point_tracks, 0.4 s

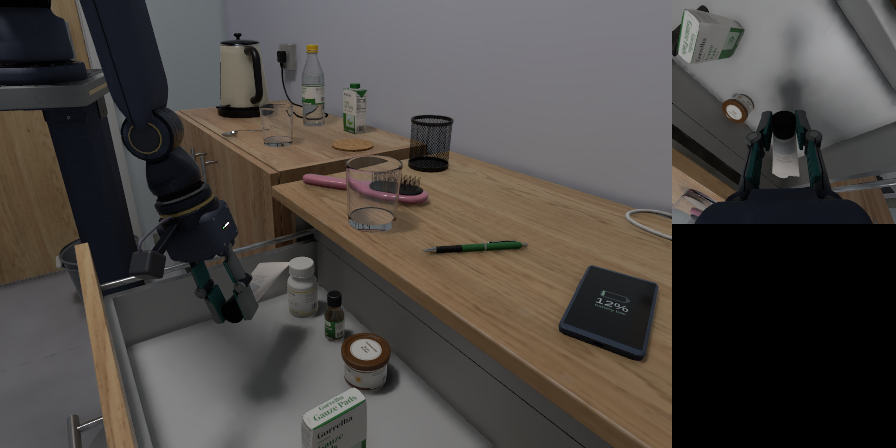R -129 104 543, 28 88 39, -94 17 29, 28. Camera 1069, 0 -91 -42
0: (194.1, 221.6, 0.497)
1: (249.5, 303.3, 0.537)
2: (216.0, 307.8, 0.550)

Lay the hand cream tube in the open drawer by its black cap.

0: (212.6, 272.9, 0.526)
1: (254.4, 347.8, 0.570)
2: (241.0, 349.1, 0.575)
